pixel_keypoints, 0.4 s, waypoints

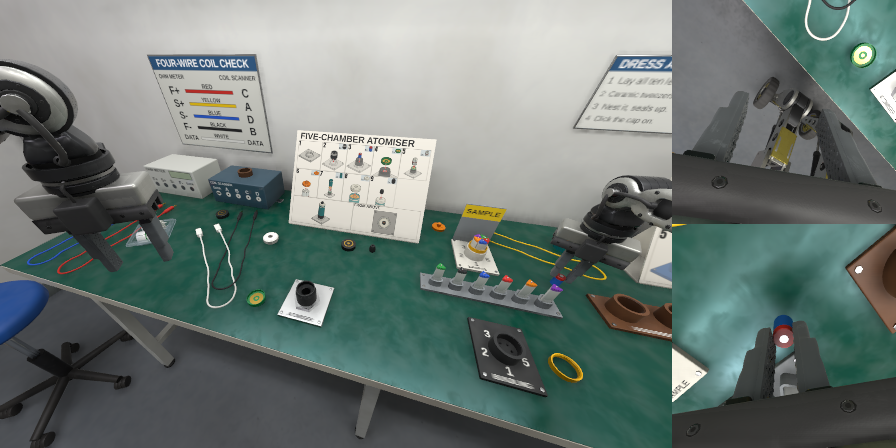R 522 115 514, 0 80 60, 72 42 -56, 16. L -295 49 337, 0 81 59, 95 -19 25, 57. Base. Head 7 37. Camera 451, 0 -80 -60

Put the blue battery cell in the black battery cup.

R796452345742527361755533375 L252438500 B500500500
